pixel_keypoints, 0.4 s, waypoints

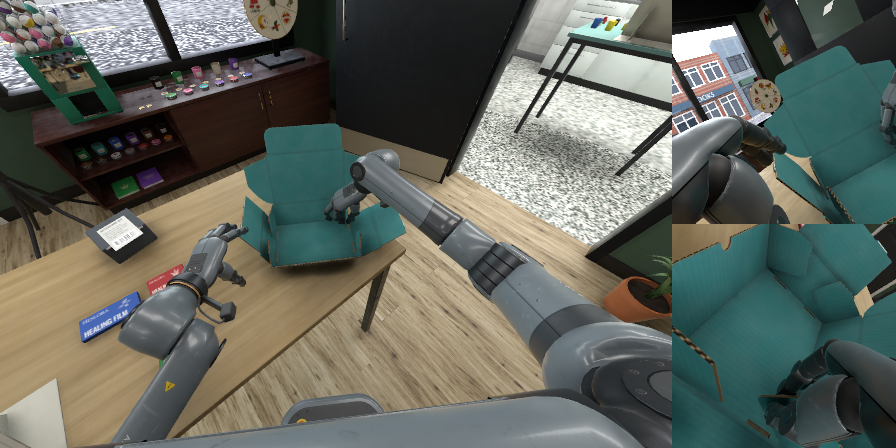R 40 -19 782, 15 51 85, -99 15 8, 18, tips 27 51 120, 25 64 123, 6 107 125, -15 75 121. L -219 73 567, 19 15 97, 11 98 -17, 96, tips 17 13 122, 29 -106 123, 6 -107 125, -18 -107 121. Base. Head -6 50. Camera 641, 0 -64 -77

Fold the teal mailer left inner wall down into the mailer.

R506468516515499514508501512t501519489i499483494m500500500r500500500 L336553567386584553382513541t500500500i500500501m500500500r500501500 B500500500
